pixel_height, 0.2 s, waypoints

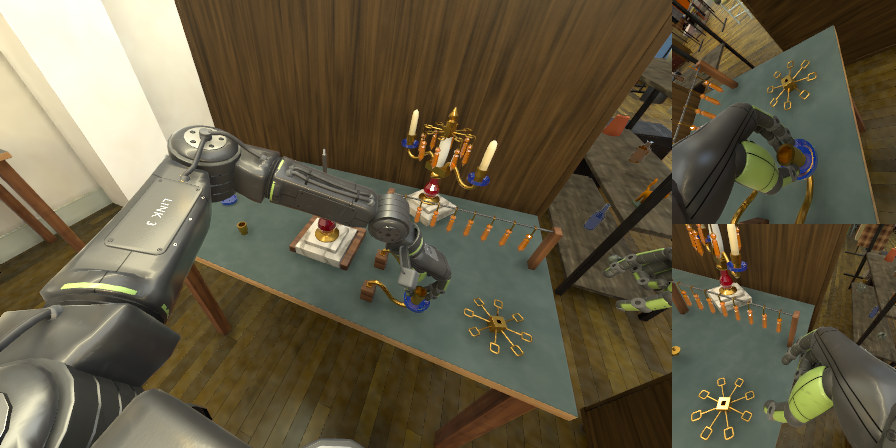R 477 368 248, -46 87 21, 41 0 91, 34, tips 15 13 124, 16 80 126, 6 43 74, -10 40 66, -21 39 59. L 180 480 314, -6 100 3, -100 -6 0, 20, tips 16 -28 124, 24 -64 126, 6 -63 125, -10 -41 58, -21 -40 53. Base. Head 24 42. Camera 569, 0 67 74, 100 0 0

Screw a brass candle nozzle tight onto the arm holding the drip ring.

R619286201500500500499t500500500i500500500m500500499r500500500l500500500 L419290089495567502485t501485496i498511497m500505498r499499499l500500499 B500500500 E496500
